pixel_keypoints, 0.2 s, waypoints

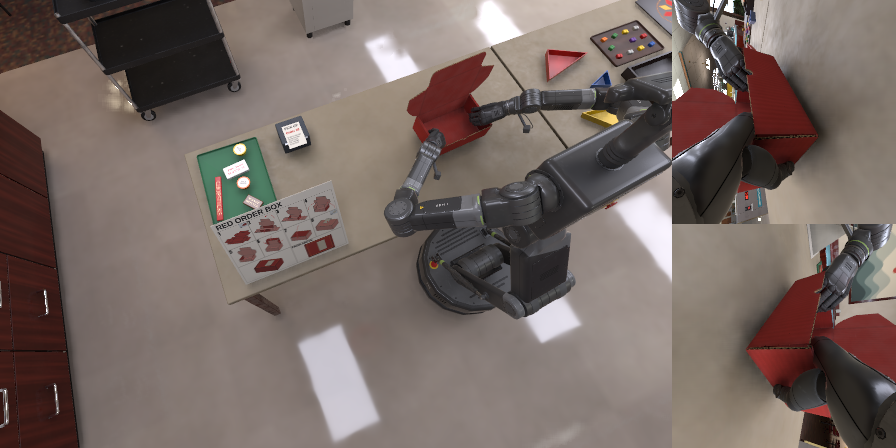R 596 -445 1491, -24 -22 95, -90 43 -13, 5, tips 15 37 124, 21 57 124, 4 57 124, -12 58 121, -27 58 109. L 377 -332 1456, -26 -23 94, -88 45 -14, 5, tips 14 -36 124, 21 -55 125, 4 -56 125, -12 -57 121, -27 -57 109. Base. Camera 1309, -3 -35 -94

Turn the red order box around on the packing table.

R660333479641335480639337481t502516494i500494498m500496499r500500500l500501500 L607374480590374482592373481t502485495i499508497m500503499r500501500l500500500 B500500500
